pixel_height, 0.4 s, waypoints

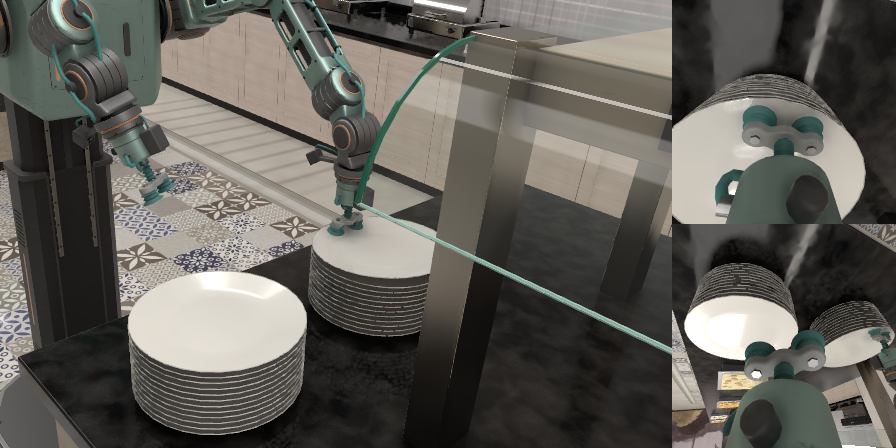R -233 408 897, 46 88 -8, 17 0 99, 40. L 63 538 1091, -1 100 5, 76 -3 65, 0. Camera 657, 4 44 90, 100 -8 0

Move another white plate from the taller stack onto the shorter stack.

R159194249 L345229117501500501540
